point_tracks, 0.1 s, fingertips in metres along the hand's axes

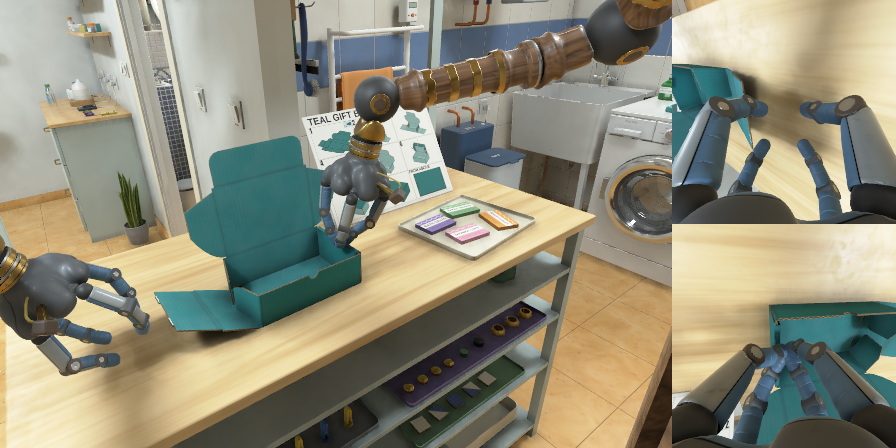R 15 28 897, -21 88 43, -97 -24 4, 0, tips 0 -4 178, 11 3 180, 0 11 180, -10 3 179. L -352 175 711, 49 58 65, -4 76 -65, 69, tips 0 44 179, 44 0 179, 0 -44 179, -44 0 179. Base. Camera 1377, -4 -90 -44
0: (355.2, 182.8, 0.845)
1: (346.8, 237.7, 0.896)
2: (337.4, 235.3, 0.897)
3 thumb: (0.000, -0.004, 0.178)
4 index: (0.011, 0.003, 0.180)
5 middle: (0.000, 0.011, 0.180)
6 ring: (-0.010, 0.003, 0.179)
10: (51.6, 295.6, 0.632)
11: (108.4, 356.7, 0.682)
12: (128.3, 306.3, 0.739)
13 thumb: (0.000, 0.044, 0.179)
14 index: (0.044, 0.000, 0.179)
15 middle: (0.000, -0.044, 0.179)
16 ring: (-0.044, 0.000, 0.179)
base: (0.000, 0.000, 0.000)

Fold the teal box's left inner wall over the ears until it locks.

0: (354.7, 187.6, 0.849)
1: (346.4, 242.3, 0.899)
2: (336.9, 239.9, 0.900)
3 thumb: (0.000, 0.017, 0.163)
4 index: (-0.025, 0.000, 0.153)
5 middle: (0.000, -0.025, 0.154)
6 ring: (0.023, 0.001, 0.154)
10: (59.1, 300.2, 0.641)
11: (116.4, 358.9, 0.692)
12: (134.7, 308.5, 0.748)
14 index: (0.045, 0.000, 0.179)
16 ring: (-0.045, 0.000, 0.179)
